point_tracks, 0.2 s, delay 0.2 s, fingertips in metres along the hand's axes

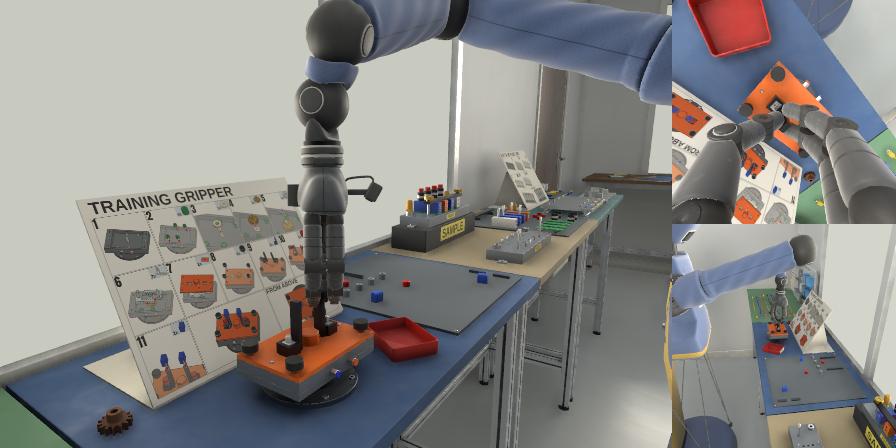R -18 95 664, 1 100 9, 6 9 -99, 0, tips 0 -11 176, 15 7 176, -15 10 179. Base. Camera 342, -1 -98 -19
0: (321.8, 206.0, 0.653)
1: (322.4, 287.2, 0.674)
2: (322.8, 290.4, 0.654)
3 thumb: (0.000, -0.011, 0.176)
4 index: (0.015, 0.007, 0.176)
5 middle: (-0.015, 0.010, 0.179)
base: (0.000, 0.000, 0.000)

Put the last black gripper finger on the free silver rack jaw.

0: (321.7, 206.0, 0.653)
1: (322.3, 286.9, 0.676)
2: (322.7, 290.7, 0.653)
3 thumb: (0.000, -0.015, 0.176)
4 index: (0.015, 0.011, 0.176)
5 middle: (-0.015, 0.014, 0.179)
